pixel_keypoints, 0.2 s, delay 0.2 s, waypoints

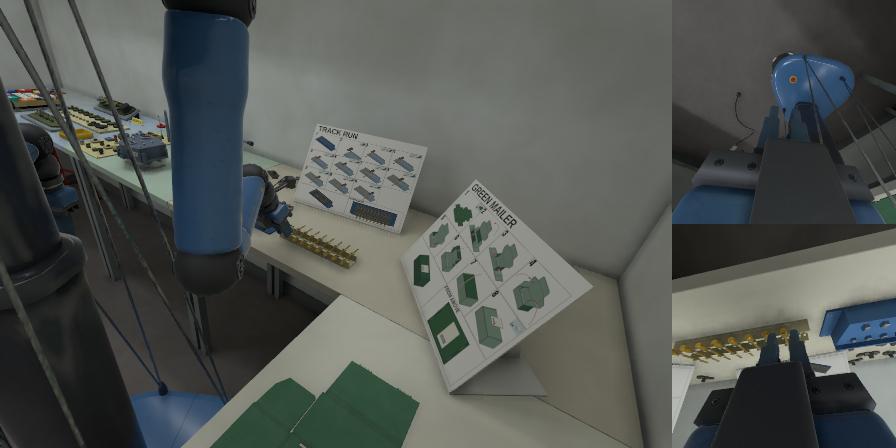R -150 18 948, 22 54 81, -82 -34 45, 18. L -632 31 760, -9 87 49, 99 12 -2, 17. Base. Camera 547, 9 -87 -49

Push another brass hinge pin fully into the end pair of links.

R432484515 L211448500 B500500500
